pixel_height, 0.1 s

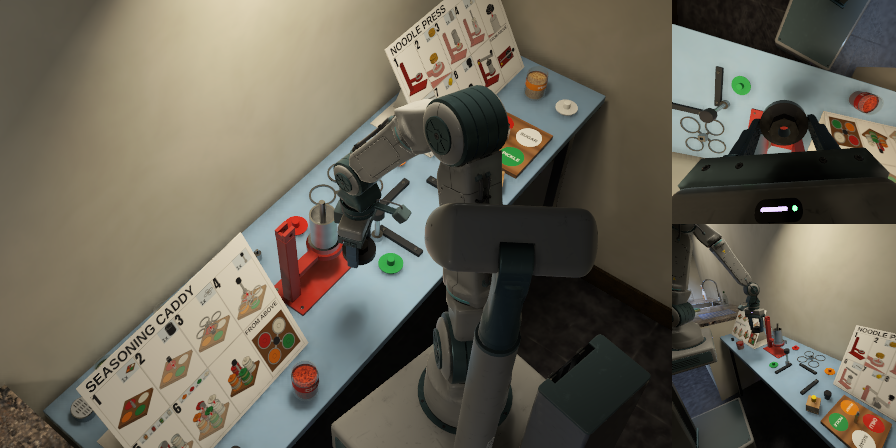R 9 1376 1038, 0 100 0, -33 0 -94, 66. Base. Camera 1586, -2 78 62, 100 3 0

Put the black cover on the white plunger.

R354234229500452500491 B500500500
